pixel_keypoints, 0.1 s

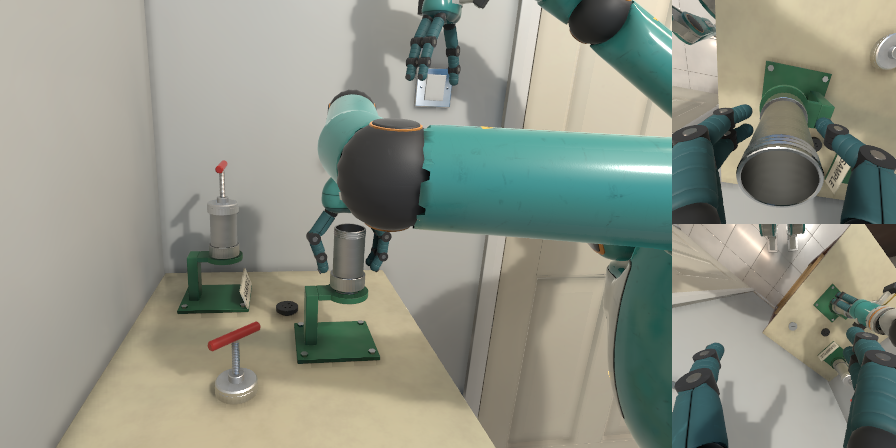R 181 -269 769, -4 96 27, -63 19 -75, 126, tips 0 -75 146, 12 74 147, -12 74 147. L 21 62 701, -1 96 27, -96 6 -26, 68, tips 0 43 145, 12 -41 147, -12 -42 147. Base. Camera 400, 4 -96 -27

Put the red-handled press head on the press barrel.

R606167499 L513448500485558499538552501t500502500i500497500m500497500 B500500500
